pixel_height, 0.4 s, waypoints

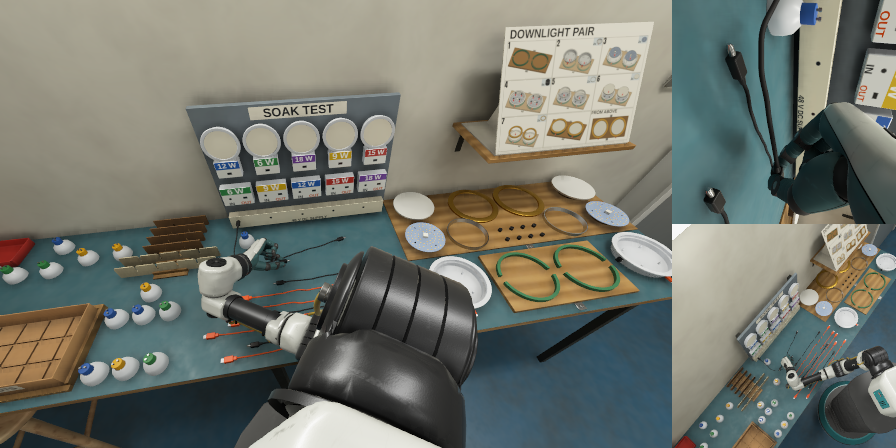R -167 674 491, 75 63 21, -27 0 96, 0, tips 15 38 124, 16 57 126, 6 43 68, -9 40 61, -21 40 55. Base. Head -69 46. Camera 722, 0 72 69, 100 0 0

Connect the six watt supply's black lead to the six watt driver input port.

R268245098498466500501t501508497i501491497m500501496r499501497l500501497 B500500500 E501500
